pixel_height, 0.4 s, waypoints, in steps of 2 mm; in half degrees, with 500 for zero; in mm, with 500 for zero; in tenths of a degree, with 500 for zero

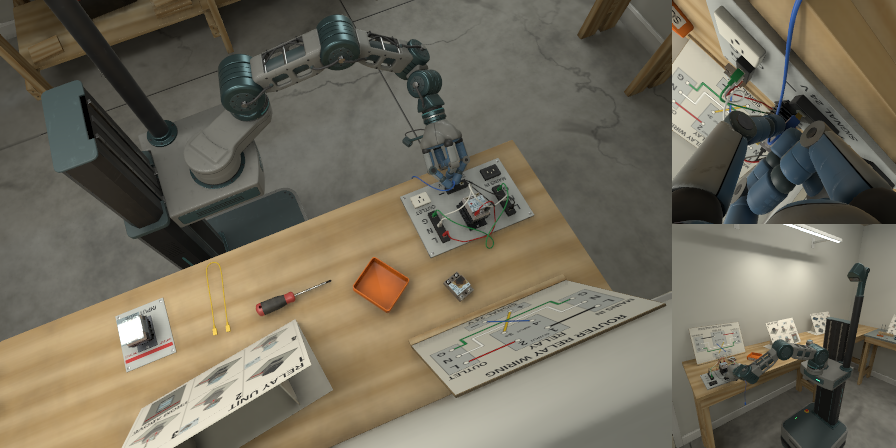R 229 1082 559, 27 47 -84, 95 3 32, 0, tips 0 -12 159, -23 0 98, 0 7 154, 12 0 135. Base. Camera 1996, -7 92 38, 100 7 0

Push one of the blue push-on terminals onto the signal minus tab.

R453180454496508512501t500509493i499500501m500491495r502500499 B500500500
